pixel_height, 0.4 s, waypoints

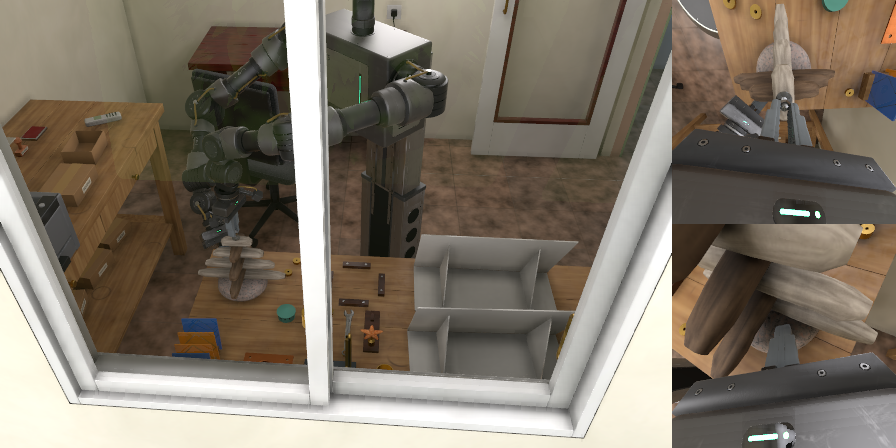R -342 1270 1345, 39 70 -59, -84 0 -55, 0. L -308 1097 1301, 0 100 -1, -34 -1 -94, 12. Base. Camera 1323, -1 64 77, 100 1 0

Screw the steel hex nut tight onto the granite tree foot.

R230263048501500500500 L232232216500500500496 B500500500
